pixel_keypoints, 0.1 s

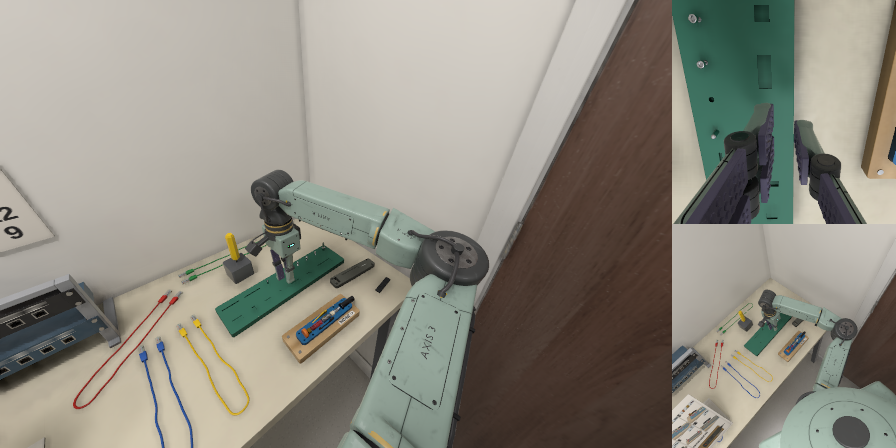R -130 132 656, 1 84 55, 68 40 -62, 15. Base. Camera 567, 0 -82 -57

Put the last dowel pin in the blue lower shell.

R430515538434562536440571538
